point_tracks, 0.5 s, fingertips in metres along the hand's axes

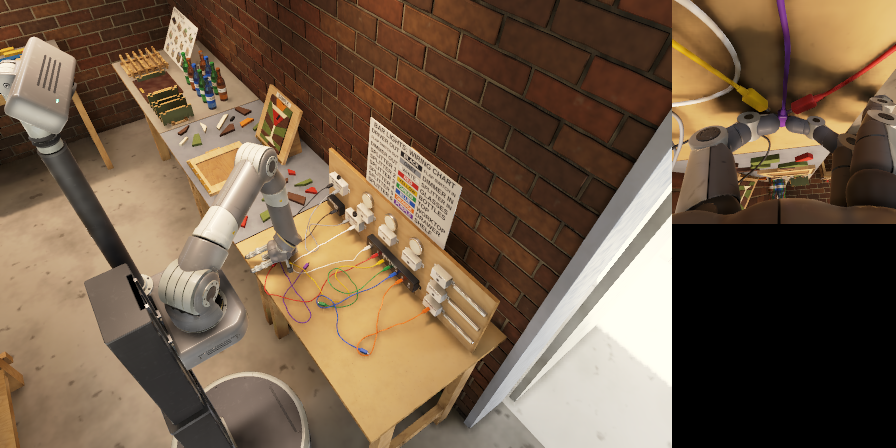R -245 137 1806, -26 31 92, -91 23 -33, 6, tips 0 -17 158, 30 114 166, 0 12 159, -30 119 162. Base. Camera 2280, 0 -67 -74
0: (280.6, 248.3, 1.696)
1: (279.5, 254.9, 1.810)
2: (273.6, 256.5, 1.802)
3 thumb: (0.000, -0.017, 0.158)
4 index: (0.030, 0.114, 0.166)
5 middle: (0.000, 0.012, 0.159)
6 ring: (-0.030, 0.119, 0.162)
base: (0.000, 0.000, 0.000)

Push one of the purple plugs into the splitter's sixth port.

0: (280.5, 248.0, 1.695)
1: (278.8, 254.8, 1.809)
2: (274.2, 256.0, 1.802)
3 thumb: (0.000, -0.001, 0.149)
4 index: (0.030, 0.108, 0.170)
5 middle: (0.000, -0.012, 0.144)
6 ring: (-0.030, 0.104, 0.172)
